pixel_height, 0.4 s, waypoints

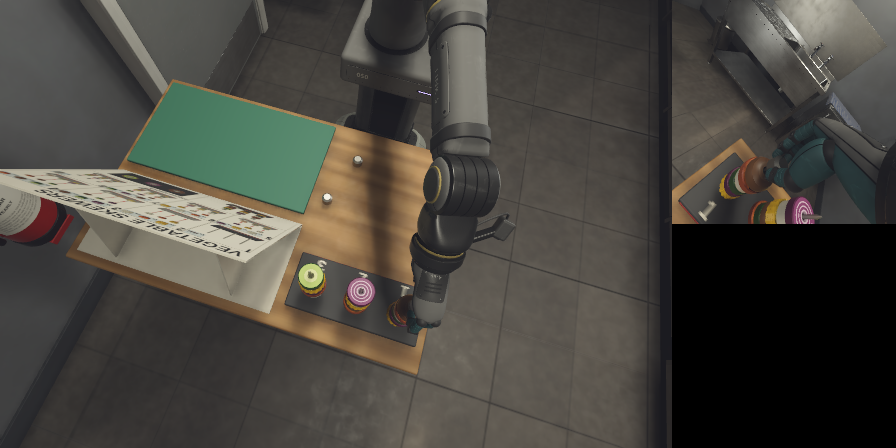R 131 522 58, 0 100 0, -20 0 -98, 13, tips 13 24 104, 19 49 105, 4 51 105. Base. Camera 690, 1 94 34, 100 -1 0

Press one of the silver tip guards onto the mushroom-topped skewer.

R417306169500500500502t500498500i499501500m500501500 B500500500
